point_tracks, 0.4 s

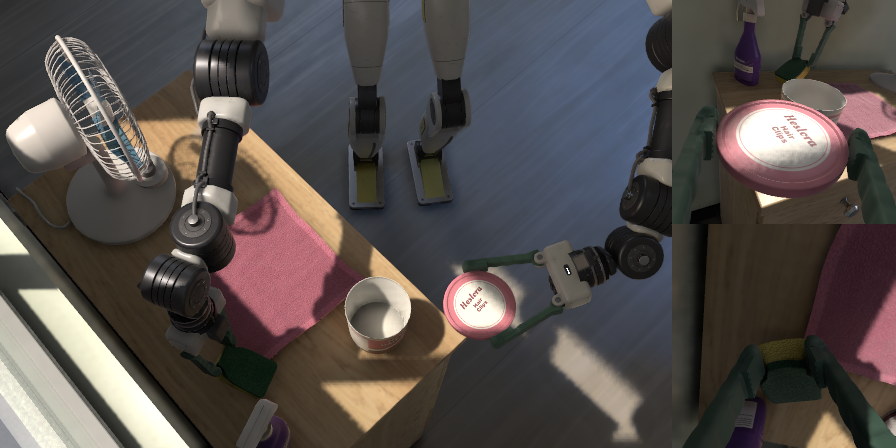R -195 214 1344, 12 52 85, 40 -81 44, 39. L 238 128 1309, -94 33 9, -27 -86 43, 117. Camera 1379, -3 -43 -90
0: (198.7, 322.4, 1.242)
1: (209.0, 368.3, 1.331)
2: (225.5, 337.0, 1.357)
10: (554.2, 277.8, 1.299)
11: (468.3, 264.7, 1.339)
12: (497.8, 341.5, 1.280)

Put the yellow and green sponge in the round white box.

0: (226.0, 314.6, 1.218)
1: (225.8, 358.6, 1.310)
2: (234.3, 325.3, 1.337)
10: (554.3, 277.8, 1.299)
11: (469.3, 267.0, 1.337)
12: (496.8, 338.9, 1.282)
